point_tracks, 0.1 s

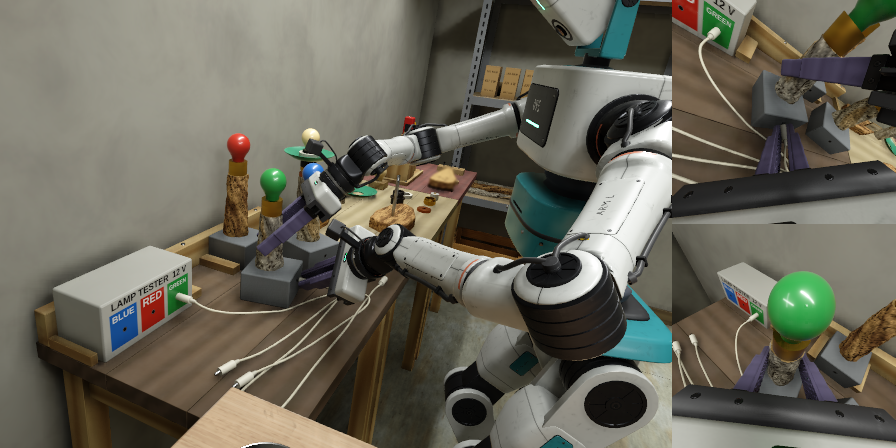R -139 34 906, -77 63 12, -16 -37 92, 51. L -56 110 911, -60 28 75, 21 -85 48, 11. Base. Camera 1239, 10 -93 -35
0: (310.6, 201.4, 0.892)
1: (264.5, 247.9, 0.874)
2: (263.8, 233.3, 0.939)
10: (344.1, 266.1, 0.821)
11: (308.7, 271.7, 0.919)
12: (304.9, 286.1, 0.904)
base: (0.000, 0.000, 0.000)

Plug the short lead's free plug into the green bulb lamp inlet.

0: (311.4, 202.2, 0.888)
1: (265.2, 247.9, 0.873)
2: (264.4, 235.4, 0.929)
10: (338.0, 264.8, 0.823)
11: (301.2, 272.5, 0.916)
12: (298.8, 281.7, 0.906)
